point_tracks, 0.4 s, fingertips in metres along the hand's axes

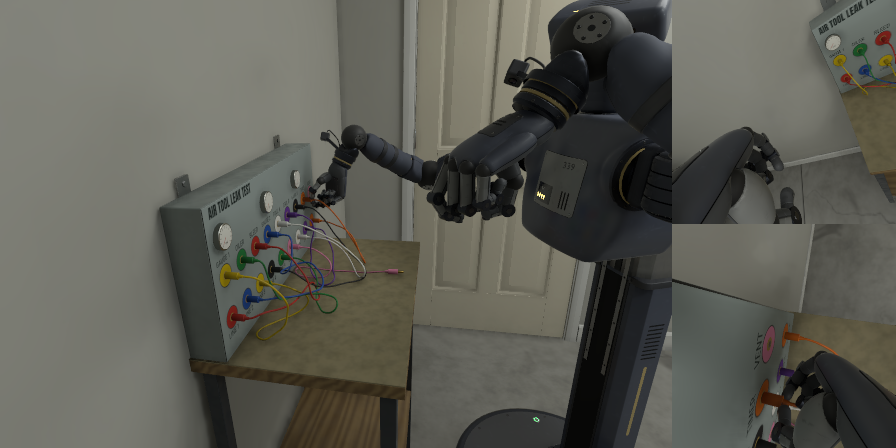R -74 -64 1177, -69 63 -35, 20 64 75, 0, tips 17 36 106, 18 58 108, 6 44 70, -10 40 62, -21 39 57. L 166 1 493, 4 94 35, 99 -9 12, 11, tips 18 -28 106, 17 -66 108, 6 -43 74, -10 -40 66, -22 -39 59. Base. Camera 1369, -5 -94 -35
0: (338.1, 176.6, 1.219)
1: (308.5, 198.7, 1.169)
2: (310.2, 203.3, 1.184)
3 thumb: (0.017, 0.036, 0.106)
4 index: (0.018, 0.058, 0.108)
5 middle: (0.006, 0.044, 0.070)
6 ring: (-0.010, 0.040, 0.062)
7 little: (-0.021, 0.039, 0.057)
10: (480.9, 122.2, 0.451)
11: (484.6, 222.4, 0.495)
12: (460.1, 224.7, 0.491)
13 thumb: (0.018, -0.028, 0.106)
14 index: (0.017, -0.066, 0.108)
15 middle: (0.006, -0.043, 0.074)
16 ring: (-0.010, -0.040, 0.066)
17 little: (-0.022, -0.039, 0.059)
base: (0.000, 0.000, 0.000)

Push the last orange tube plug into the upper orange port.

0: (333.4, 175.0, 1.214)
1: (302.4, 197.3, 1.172)
2: (304.7, 202.1, 1.187)
3 thumb: (0.021, 0.061, 0.088)
4 index: (0.025, 0.032, 0.087)
5 middle: (0.006, 0.044, 0.066)
6 ring: (-0.010, 0.041, 0.058)
7 little: (-0.021, 0.039, 0.054)
10: (478.8, 122.7, 0.452)
11: (482.8, 222.6, 0.496)
12: (458.5, 225.0, 0.492)
13 thumb: (0.018, -0.029, 0.106)
14 index: (0.017, -0.065, 0.107)
15 middle: (0.006, -0.044, 0.074)
16 ring: (-0.010, -0.040, 0.067)
17 little: (-0.021, -0.040, 0.058)
